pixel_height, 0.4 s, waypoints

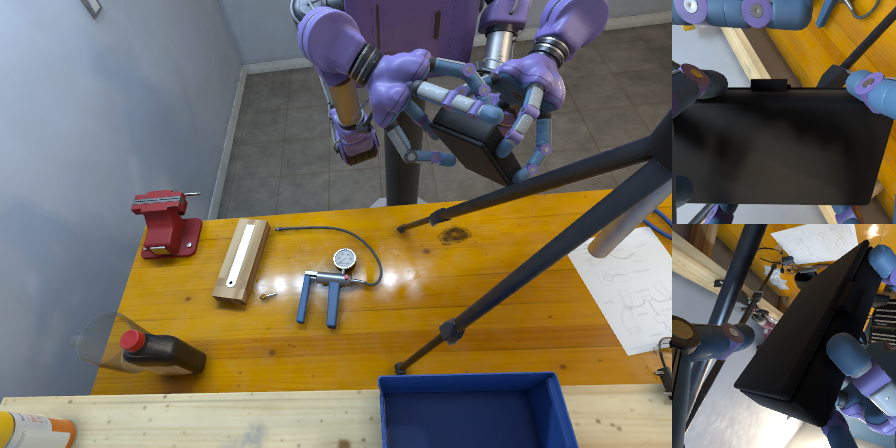R 152 463 462, 79 48 -39, 61 -48 63, 80, tips 0 -50 179, 139 0 163, 0 50 179, -145 0 159. L 198 527 477, -61 46 -64, -10 76 64, 149, tips 0 86 179, 82 3 179, -4 -82 179, -83 -3 179. Camera 895, -11 84 54, 99 14 0

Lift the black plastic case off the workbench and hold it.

R434115451492501495501t500500500i507500494m500501500r498500498 L482148369500500500485t499477500i467484496m512533497r534516496
